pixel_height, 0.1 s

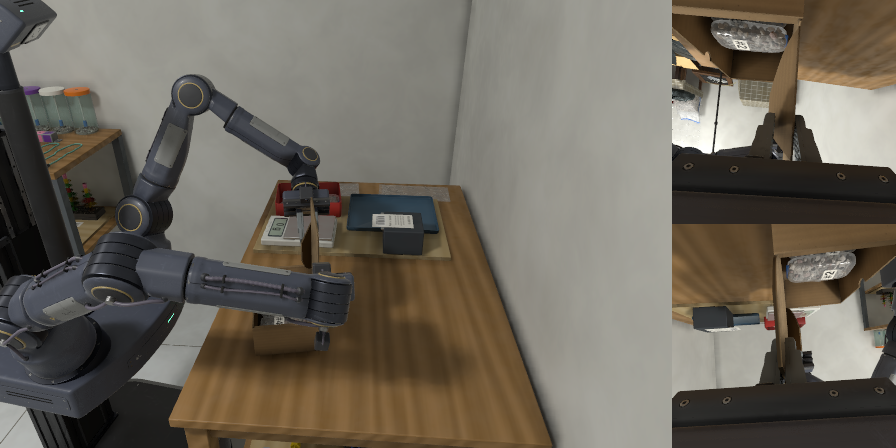R -34 568 794, -10 47 88, -99 -1 -11, 2. L -64 567 969, 9 47 -88, 99 0 10, 20. Base. Camera 741, 0 48 88, 100 0 0

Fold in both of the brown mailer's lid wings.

R318280173500500500498 L311237174500500500491 B500500500
